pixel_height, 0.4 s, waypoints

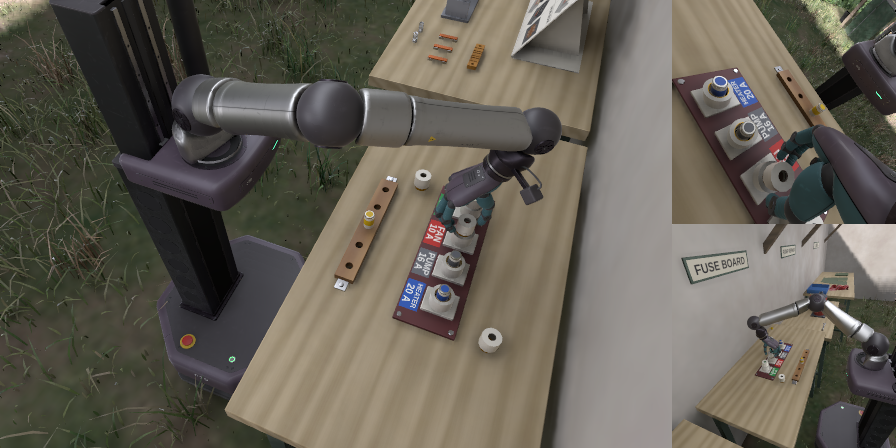R 261 776 602, 20 98 1, -98 20 -1, 43, tips 15 18 124, 24 76 125, 6 76 125, -10 40 66, -21 39 60. Base. Camera 848, 0 79 61, 100 0 0

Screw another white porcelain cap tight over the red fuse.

R466221074499498499498t500502500i500498500m500498500r500500500l500500499
